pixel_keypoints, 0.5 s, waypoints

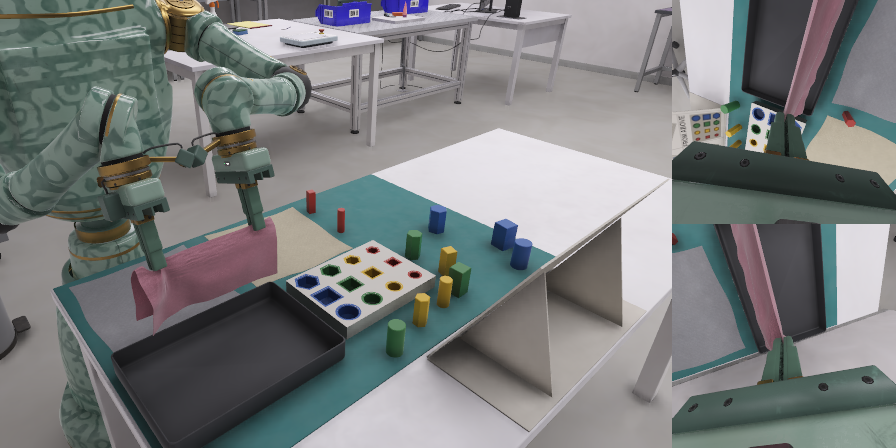R -265 54 743, 21 94 26, 64 7 -76, 2. L -134 -3 847, 20 95 25, -64 -7 77, 2. Base. Camera 1367, 1 -87 -49

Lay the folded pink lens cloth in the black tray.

R322546412350672397356675388 L435482421455593409464594401 B500500500
